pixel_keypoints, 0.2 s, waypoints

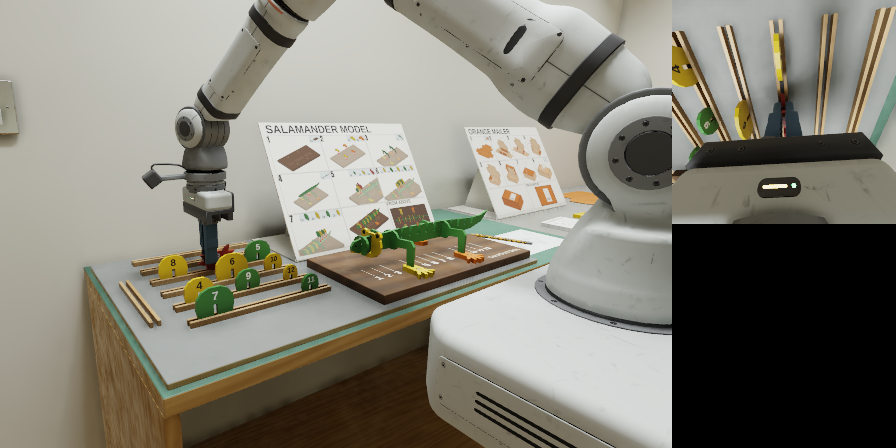R -226 57 791, -2 97 24, -61 -20 77, 5. Base. Camera 293, 2 -97 -24

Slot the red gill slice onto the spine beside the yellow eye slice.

R370423491375525494371521489 B501500500
